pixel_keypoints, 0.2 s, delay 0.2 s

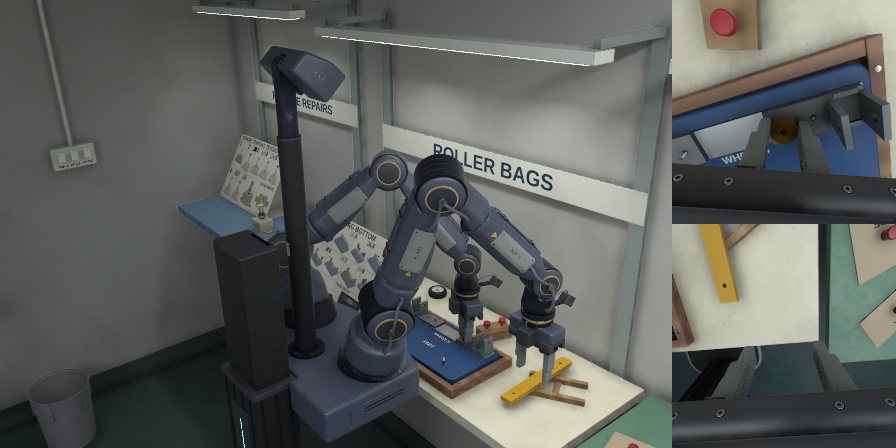R 429 313 1394, 6 92 39, 57 29 -77, 58. L 351 299 1743, 5 92 39, 22 37 -90, 26. Base. Camera 1030, -6 -92 -38

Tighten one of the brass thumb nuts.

L629605500632672495623653505 B500500500
